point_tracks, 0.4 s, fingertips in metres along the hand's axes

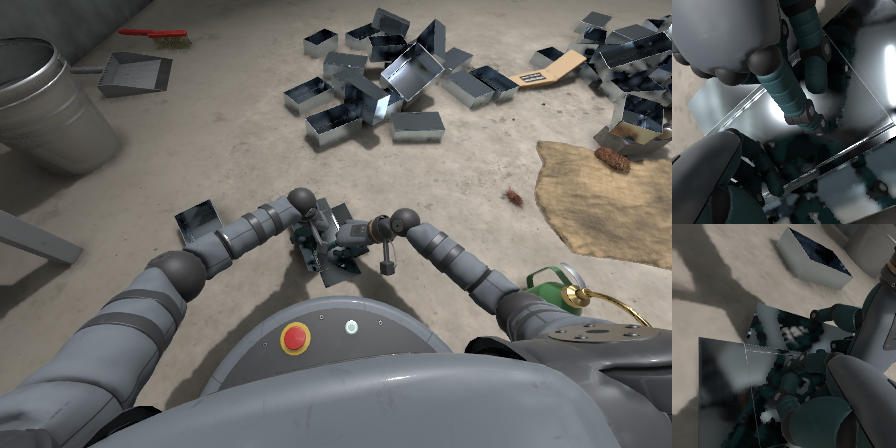R 32 82 690, -6 49 87, -97 -23 7, 0, tips 33 78 95, 29 108 122, 5 40 64, -10 37 58, -22 37 54. L -95 41 714, -54 47 70, -72 17 -67, 12, tips 20 -23 109, 20 -55 99, 6 -45 63, -11 -43 56, -22 -42 51. Head -10 60. Camera 644, 0 -50 -87
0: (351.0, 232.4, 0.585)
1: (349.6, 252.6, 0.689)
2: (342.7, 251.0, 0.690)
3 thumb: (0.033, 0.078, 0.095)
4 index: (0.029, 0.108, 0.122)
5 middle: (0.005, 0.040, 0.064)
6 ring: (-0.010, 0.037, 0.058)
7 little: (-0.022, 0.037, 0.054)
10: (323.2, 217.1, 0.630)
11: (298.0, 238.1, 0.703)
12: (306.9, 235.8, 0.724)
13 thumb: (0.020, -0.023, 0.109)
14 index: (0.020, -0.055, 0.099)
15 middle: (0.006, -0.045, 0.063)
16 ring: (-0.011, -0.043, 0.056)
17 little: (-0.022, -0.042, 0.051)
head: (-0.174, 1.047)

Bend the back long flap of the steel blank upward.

0: (350.1, 234.7, 0.591)
1: (351.2, 254.9, 0.694)
2: (344.3, 253.4, 0.696)
4 index: (0.028, 0.093, 0.126)
5 middle: (0.005, 0.039, 0.065)
6 ring: (-0.010, 0.038, 0.058)
7 little: (-0.021, 0.038, 0.054)
10: (316.3, 222.2, 0.631)
11: (295.3, 243.3, 0.712)
12: (307.1, 239.3, 0.735)
13 thumb: (0.017, -0.020, 0.107)
14 index: (0.016, -0.074, 0.107)
15 middle: (0.006, -0.044, 0.071)
16 ring: (-0.010, -0.041, 0.063)
17 little: (-0.021, -0.040, 0.057)
